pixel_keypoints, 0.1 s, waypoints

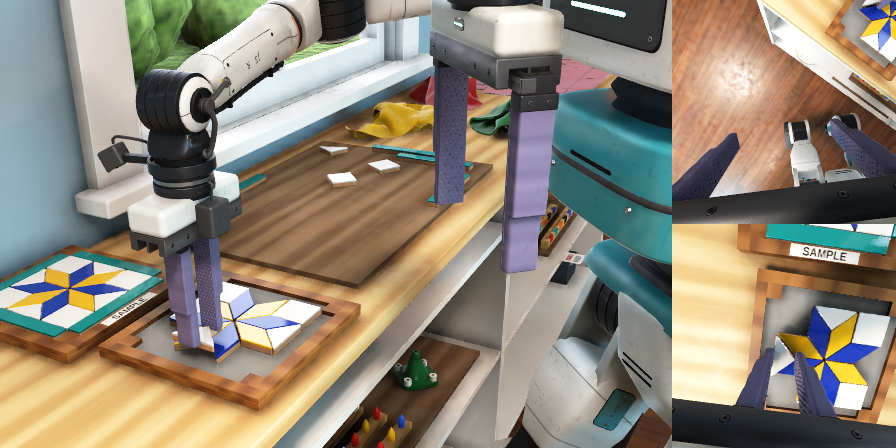R -153 116 864, 3 92 39, 49 -35 80, 29. L 114 -4 605, 2 92 39, -22 -37 90, 128. Base. Camera 485, -2 -92 -39

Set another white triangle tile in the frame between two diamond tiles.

R354508499351666501376640497 L650264501 B500500500
